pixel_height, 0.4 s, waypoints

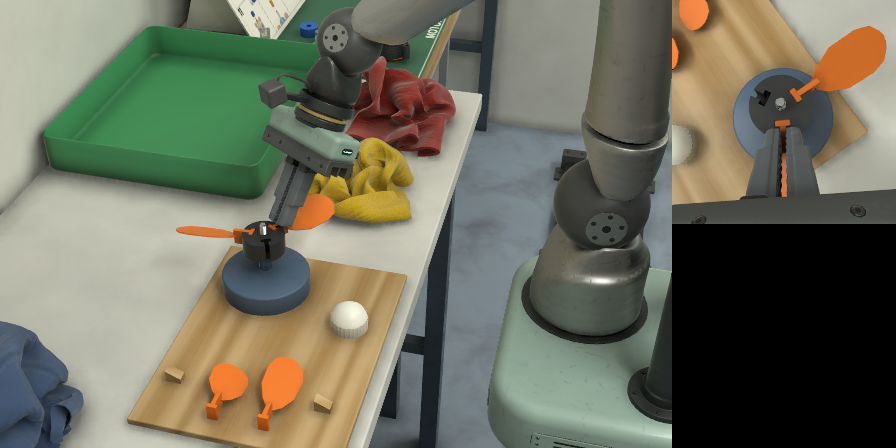R -73 711 992, -37 87 -33, -70 -2 72, 4. Camera 816, -1 59 81, 100 1 0

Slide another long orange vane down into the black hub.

R282214103500500500516
